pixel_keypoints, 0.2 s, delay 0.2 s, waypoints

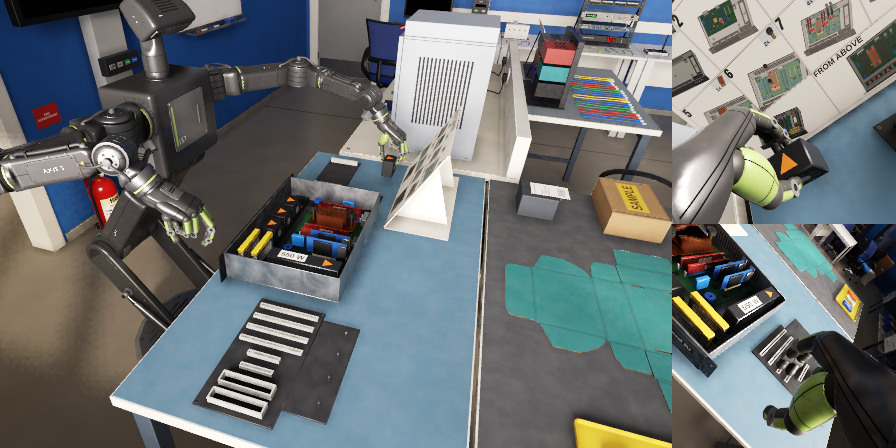R -310 29 937, -1 84 55, 100 3 -3, 47, tips 15 16 125, 24 78 126, 7 77 126, -10 40 66, -22 39 59. L 190 -228 1531, -9 82 57, -94 -25 21, 33, tips 15 -22 124, 24 -70 125, 7 -71 125, -10 -41 57, -22 -41 52. Base. Camera 745, 3 -83 -56

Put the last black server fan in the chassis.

R345446499338519499371520499t499499500i499500500m500501500r500500499l501500499 L550340473539389473550392475t501484496i499509498m500507497r500498499l500500500 B500500500
